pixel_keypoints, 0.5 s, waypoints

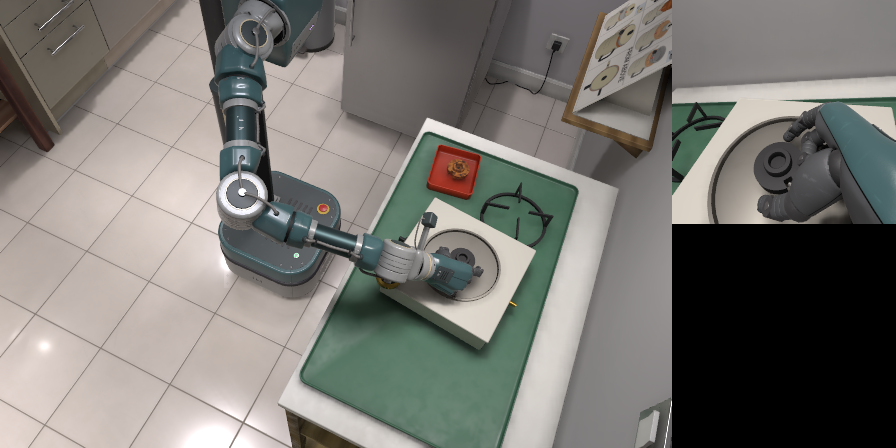R 281 81 1255, 37 -15 92, 83 49 -25, 45, tips 15 6 124, 15 88 125, 6 43 70, -10 40 62, -22 40 55. Base. Camera 1216, 3 -52 -85

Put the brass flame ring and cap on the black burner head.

R595563467600537468622561467t500501500i500500500m500501504r500500504l500500505 B500500500
